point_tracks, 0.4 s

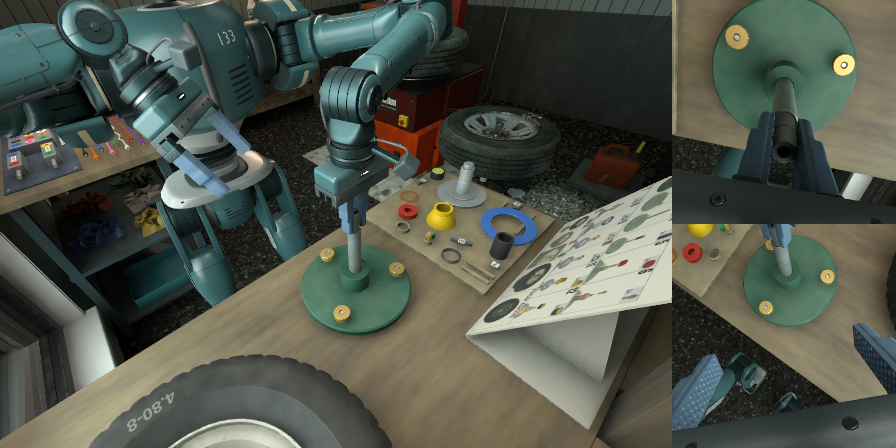R -159 -91 476, 59 62 52, -5 67 -74, 110. L 30 -3 527, 6 75 66, -74 47 -48, 18. Base. Camera 526, -6 -75 -66
0: (160.7, 97.8, 0.413)
1: (241.6, 142.7, 0.524)
2: (216.0, 188.4, 0.427)
10: (351.5, 157.7, 0.448)
11: (344.9, 226.3, 0.518)
12: (360.9, 215.8, 0.536)
base: (0.000, 0.000, 0.000)

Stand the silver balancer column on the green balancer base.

0: (160.4, 97.7, 0.413)
1: (241.4, 142.6, 0.524)
2: (215.7, 188.3, 0.427)
10: (352.1, 174.7, 0.467)
11: (346.9, 237.8, 0.538)
12: (360.0, 228.9, 0.553)
